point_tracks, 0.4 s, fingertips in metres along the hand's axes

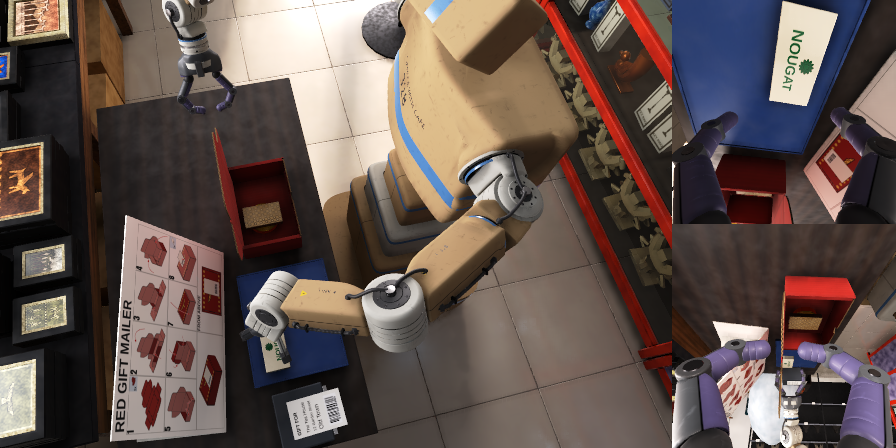R -288 -258 1147, 7 77 63, 97 -20 13, 24, tips 0 -20 130, 0 20 130. L -141 223 1101, -10 24 96, -90 40 -20, 95, tips 0 56 146, 0 -56 147. Base. Camera 1191, 4 -39 -92
0: (198.2, 61.3, 1.071)
1: (201.5, 113.4, 1.144)
2: (220.6, 110.2, 1.150)
3 thumb: (0.000, -0.020, 0.130)
4 index: (0.000, 0.020, 0.130)
10: (270.5, 319.9, 0.985)
11: (247.7, 334.2, 1.089)
12: (295.3, 311.7, 1.112)
13 thumb: (0.000, 0.056, 0.146)
14 index: (0.000, -0.056, 0.147)
base: (0.000, 0.000, 0.000)

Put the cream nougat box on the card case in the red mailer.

0: (198.2, 61.6, 1.071)
1: (201.5, 113.7, 1.145)
2: (220.6, 110.5, 1.150)
3 thumb: (0.000, -0.021, 0.130)
4 index: (0.000, 0.021, 0.130)
10: (267.8, 343.5, 0.979)
11: (245.2, 349.3, 1.089)
12: (296.4, 337.3, 1.103)
14 index: (0.000, -0.055, 0.147)
